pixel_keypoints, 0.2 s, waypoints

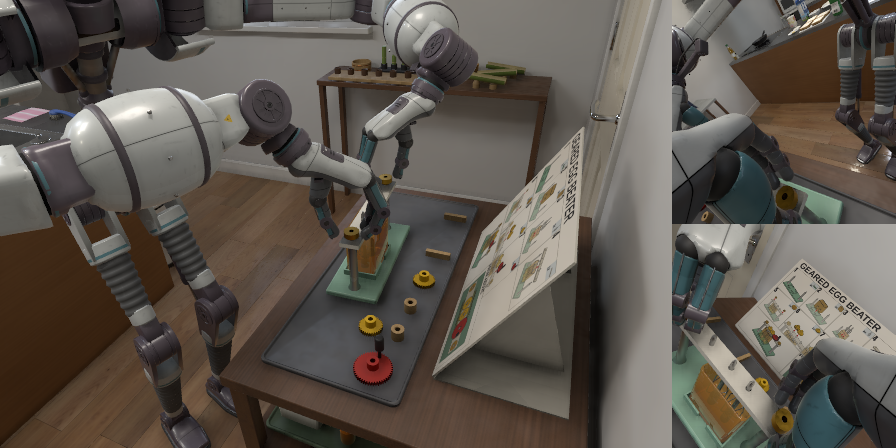R 23 5 822, 11 84 52, 99 -8 -8, 35, tips 21 30 153, 34 85 154, 9 86 154. L 103 -105 983, 2 84 54, 90 -25 36, 35, tips 21 -30 154, 33 -86 155, 9 -86 154. Base. Camera 605, -6 -84 -54

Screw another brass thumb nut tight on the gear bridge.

R506411494500509490526498507t500500500i500501500m500500500 L550339504557417507540429495t500500500i500499499 B500500500
